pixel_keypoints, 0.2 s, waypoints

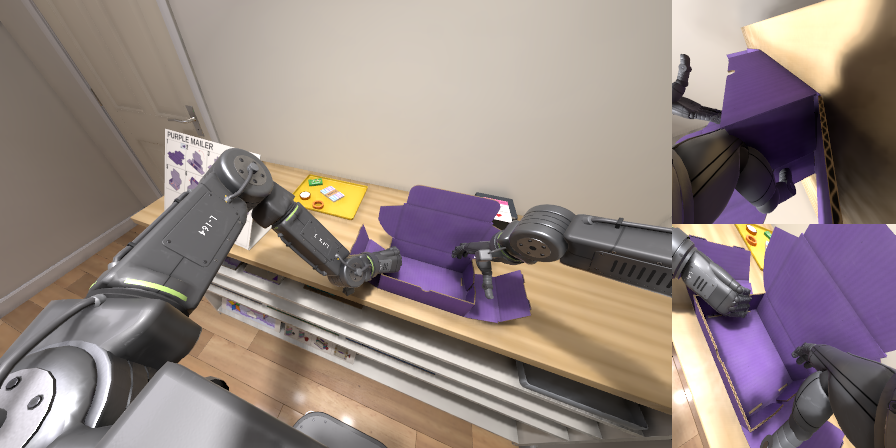R 311 121 520, 2 87 49, -4 -49 87, 81, tips 13 -27 93, 18 106 93, 4 105 95, -10 106 92, -25 101 74. L 156 91 663, 23 -28 93, -97 -18 19, 0, tips 13 -31 91, 16 -42 92, 5 -38 52, -8 -36 47, -18 -35 43. Base. Camera 568, 0 -72 -70

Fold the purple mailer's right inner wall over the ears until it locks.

R679531431673609511640554477t500511507i500489508m500488508r500488508l501490509 L551576509548545507555547507t505480486i505518484m500500500r500500500l500500500 B500500500
